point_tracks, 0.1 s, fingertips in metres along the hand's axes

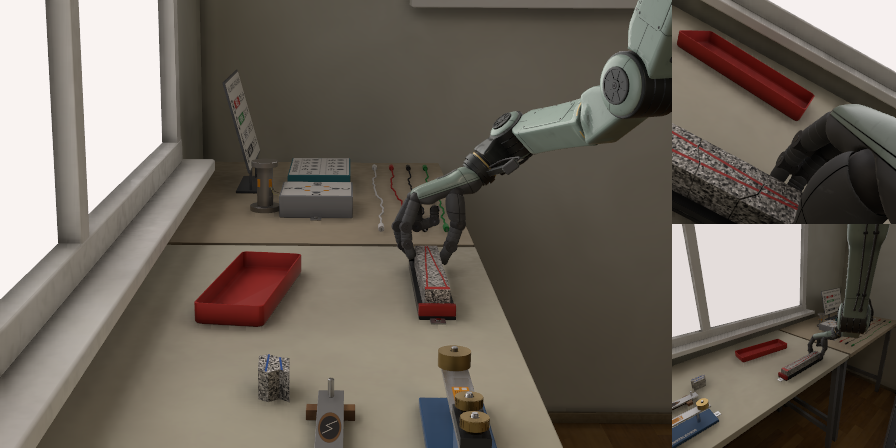R 161 49 1998, -17 98 6, -99 -17 0, 39, tips 19 25 149, 31 83 150, 9 83 150, -13 52 67. Base. Camera 544, 1 -97 -23
0: (436.7, 184.0, 1.991)
1: (441.5, 253.1, 1.998)
2: (408.8, 247.6, 1.998)
3 thumb: (0.019, 0.025, 0.149)
4 index: (0.031, 0.083, 0.150)
5 middle: (0.009, 0.083, 0.150)
6 ring: (-0.013, 0.052, 0.067)
base: (0.000, 0.000, 0.000)

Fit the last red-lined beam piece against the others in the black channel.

0: (436.7, 178.1, 1.988)
1: (441.8, 247.4, 1.994)
2: (408.4, 241.8, 1.994)
3 thumb: (0.019, 0.024, 0.149)
4 index: (0.031, 0.084, 0.150)
5 middle: (0.009, 0.084, 0.150)
